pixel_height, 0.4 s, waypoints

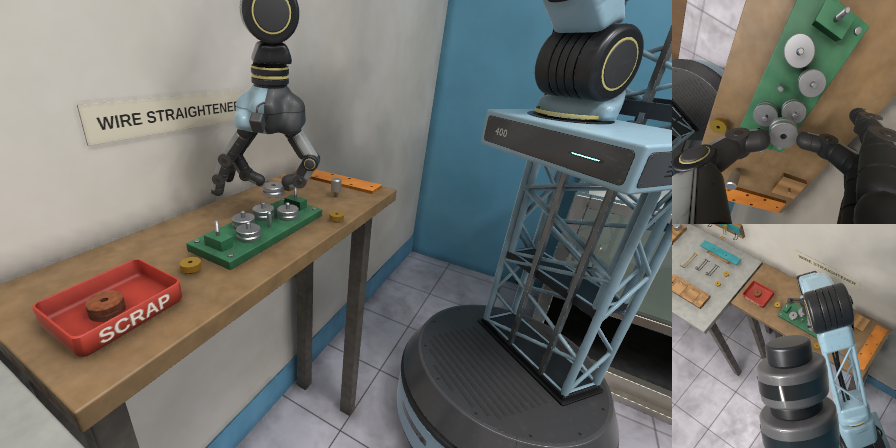R -108 230 636, -2 100 7, -99 -3 11, 31, tips 0 -29 158, 30 95 177, 0 26 161, -30 98 175. Camera 307, 2 43 90, 100 -4 0

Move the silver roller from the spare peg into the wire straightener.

R267197071500549500486t500507497i500500500m500487495r500500500
